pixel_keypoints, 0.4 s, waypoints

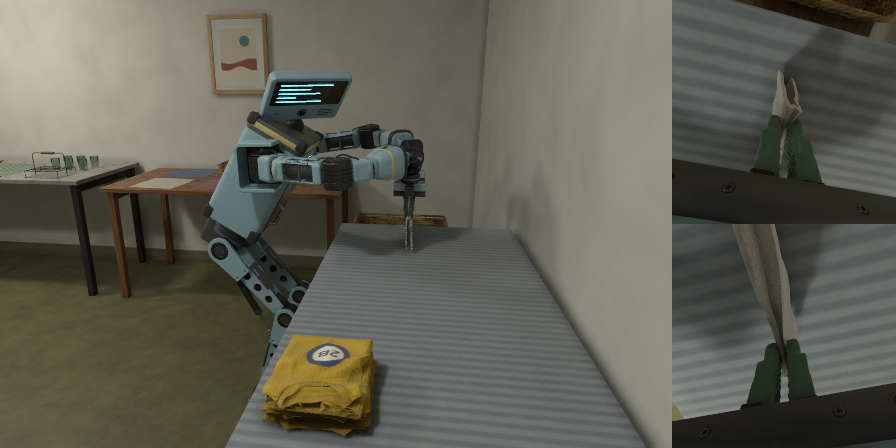R 261 -32 1720, 1 96 29, 99 4 -15, 8. L 300 -97 1936, 2 96 29, 99 3 -16, 8. Base. Camera 1388, -1 -96 -29

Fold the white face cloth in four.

R566442505564491503569491504 L567425504571468504567469503
